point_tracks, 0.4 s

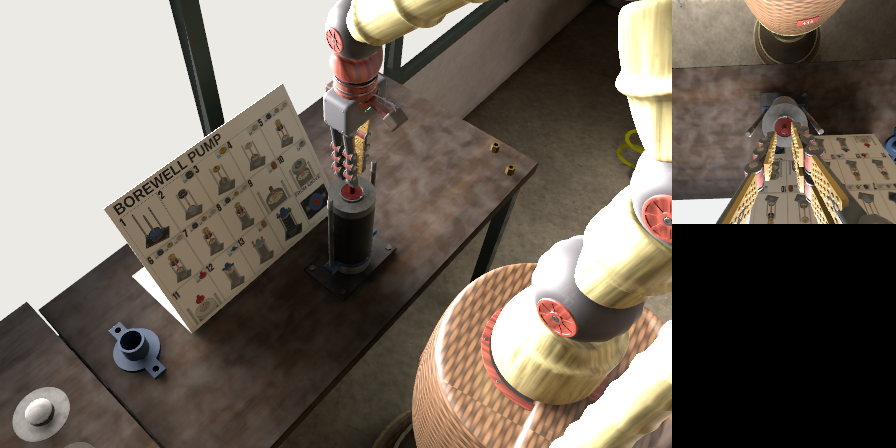R 29 -96 1023, 1 59 81, -67 60 -43, 22. Base. Camera 1060, -1 -59 -81
0: (353.7, 114.2, 0.926)
1: (360.4, 159.4, 1.032)
2: (344.2, 173.3, 1.014)
base: (0.000, 0.000, 0.000)

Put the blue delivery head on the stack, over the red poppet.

0: (351.5, 113.3, 0.923)
1: (358.7, 158.8, 1.029)
2: (342.3, 172.7, 1.011)
